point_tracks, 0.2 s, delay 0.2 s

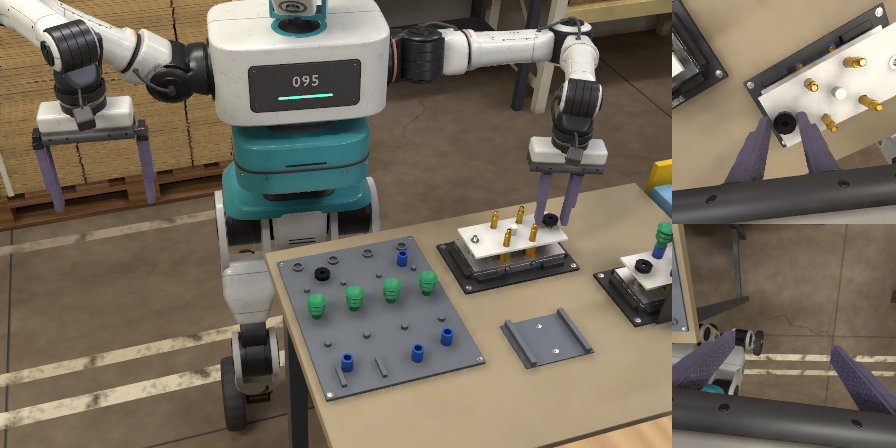R -362 -41 1198, -1 77 64, -99 10 -14, 128. L 411 -14 1457, -1 77 64, -100 -4 4, 37. Base. Camera 991, 1 -77 -64
0: (89.5, 131.9, 1.121)
1: (152.3, 192.3, 1.208)
2: (55.4, 201.1, 1.188)
10: (563.1, 164.2, 1.381)
11: (535.5, 215.2, 1.458)
12: (565.5, 216.5, 1.456)
base: (0.000, 0.000, 0.000)

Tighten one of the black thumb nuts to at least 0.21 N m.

0: (89.4, 131.9, 1.121)
1: (152.3, 192.2, 1.208)
2: (55.4, 201.1, 1.188)
10: (563.2, 164.3, 1.381)
11: (542.1, 222.4, 1.442)
12: (558.7, 209.4, 1.473)
